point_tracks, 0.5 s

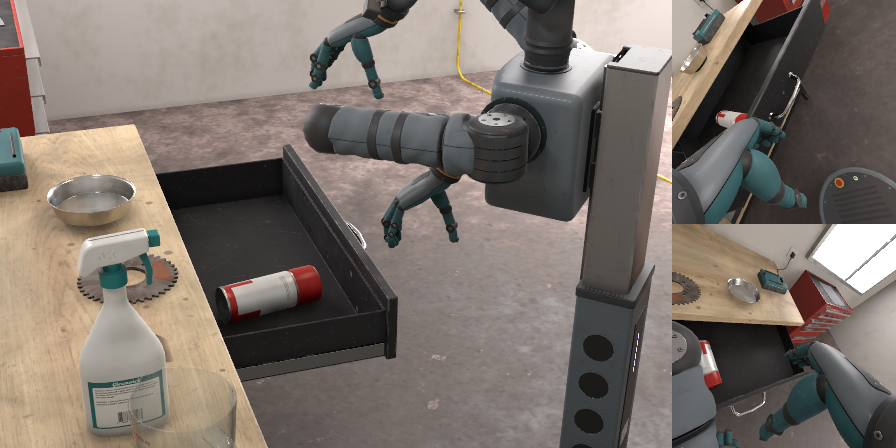R 18 -231 1878, 0 89 46, -89 -21 41, 96, tips 15 -12 123, 21 106 124, 4 106 125, -13 107 122, -28 104 102. L 156 21 1980, 15 90 40, 94 -1 -33, 89, tips 15 5 124, 21 -99 126, 4 -99 126, -13 -99 121, -28 -99 105. Camera 1041, 0 -89 -46
0: (345.7, 15.9, 1.823)
1: (376.7, 91.1, 1.855)
2: (315.0, 79.9, 1.902)
3: (0.015, -0.012, 0.123)
4: (0.021, 0.106, 0.124)
5: (0.004, 0.106, 0.125)
6: (-0.013, 0.107, 0.122)
7: (-0.028, 0.104, 0.102)
10: (414.9, 172.2, 1.932)
11: (453.5, 234.5, 1.962)
12: (393.7, 235.0, 1.998)
13: (0.015, 0.005, 0.124)
14: (0.021, -0.099, 0.126)
15: (0.004, -0.099, 0.126)
16: (-0.013, -0.099, 0.121)
17: (-0.028, -0.099, 0.105)

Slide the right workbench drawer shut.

0: (345.0, 16.1, 1.822)
1: (376.0, 91.4, 1.854)
2: (314.2, 80.1, 1.901)
10: (387.4, 193.1, 1.933)
11: (425.4, 254.4, 1.969)
12: (365.2, 255.4, 1.997)
13: (0.015, 0.006, 0.124)
16: (-0.013, -0.099, 0.122)
